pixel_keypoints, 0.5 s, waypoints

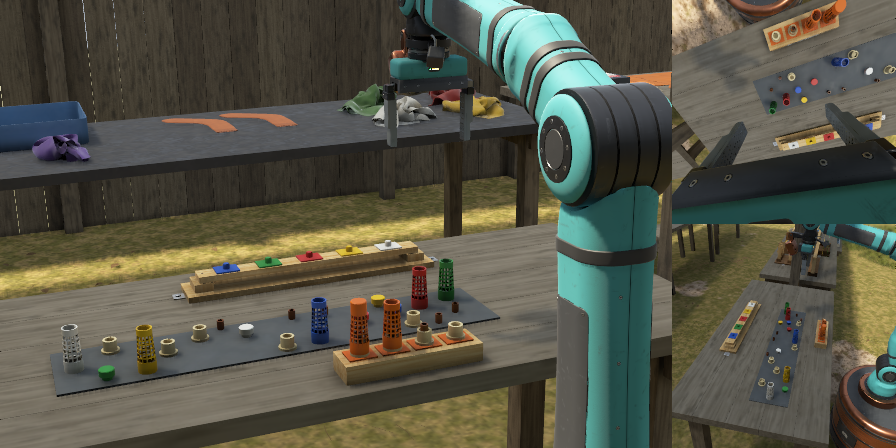R 146 -139 1504, 3 96 29, -97 10 -24, 110. Camera 634, -3 -95 -30

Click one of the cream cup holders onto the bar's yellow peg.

R582380521607482522557495519
